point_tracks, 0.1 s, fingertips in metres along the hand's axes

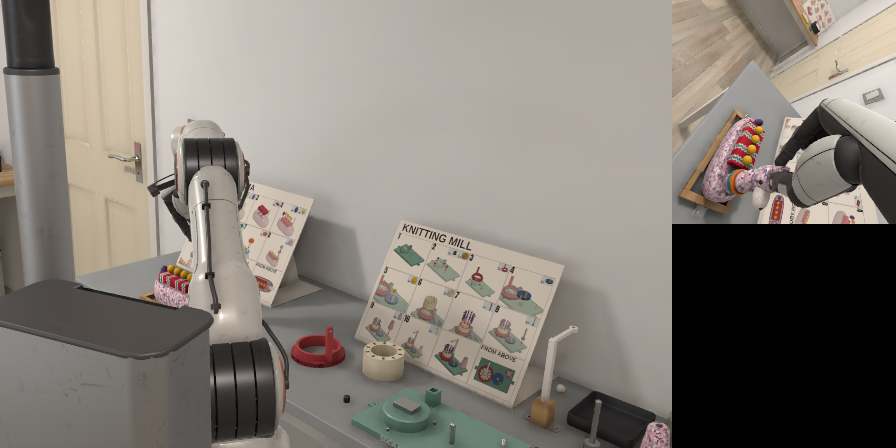R -335 29 1678, 23 84 48, -63 -25 74, 0, tips 22 52 176, 24 81 178, 10 64 89, -14 61 80, -31 59 72. Base. Camera 1552, 3 -96 -29
0: (177.1, 191.4, 1.620)
1: (196.2, 236.2, 1.671)
2: (192.2, 233.9, 1.686)
3 thumb: (0.022, 0.052, 0.176)
4 index: (0.024, 0.081, 0.178)
5 middle: (0.010, 0.064, 0.089)
6 ring: (-0.014, 0.061, 0.080)
7 little: (-0.031, 0.059, 0.072)
base: (0.000, 0.000, 0.000)

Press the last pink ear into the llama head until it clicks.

0: (177.1, 189.9, 1.619)
1: (196.2, 234.8, 1.670)
2: (192.2, 232.5, 1.685)
3 thumb: (0.024, 0.073, 0.169)
4 index: (0.027, 0.060, 0.170)
6 ring: (-0.015, 0.061, 0.080)
7 little: (-0.031, 0.059, 0.073)
